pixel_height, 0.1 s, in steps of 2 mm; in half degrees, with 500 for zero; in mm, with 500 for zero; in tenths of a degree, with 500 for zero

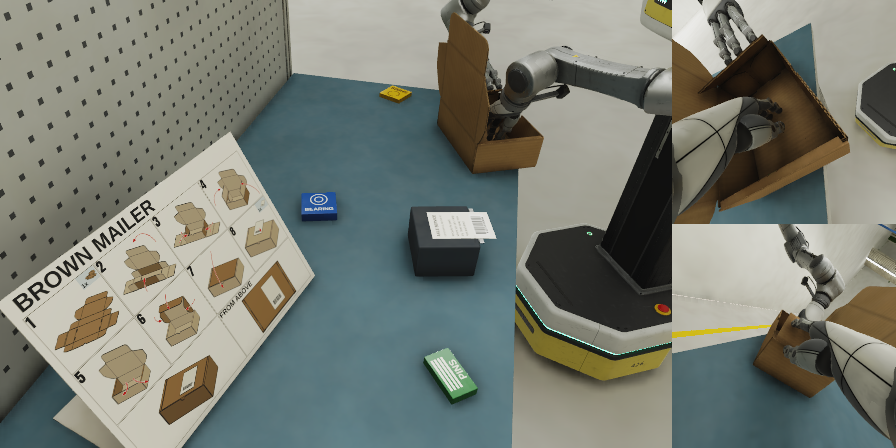R 381 629 1331, 6 94 -33, 14 -33 -93, 56, tips 26 88 116, 36 152 107, 6 169 105, -24 154 108. L 391 662 1078, 3 98 -19, 23 -20 -95, 34, tips 26 -88 116, 33 -133 123, 6 -143 129, -22 -135 124. Base. Camera 1540, 0 63 77, 100 0 0

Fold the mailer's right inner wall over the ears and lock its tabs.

R474100444512499502501t500500500i500500500m501500498r500501500 L498154434493500497498i500501500m498503502r500500500 B500500500
